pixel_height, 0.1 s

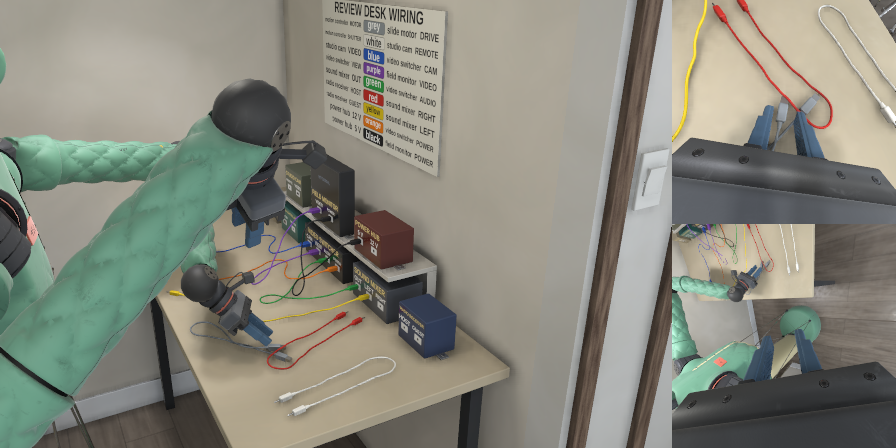R -128 344 811, -15 85 50, 51 50 -70, 30. L -181 849 1326, 70 71 1, 1 0 -100, 29. Base. Camera 890, -1 39 92, 100 1 0

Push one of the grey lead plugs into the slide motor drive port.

R245227546 L270339028500502500500 B500500500
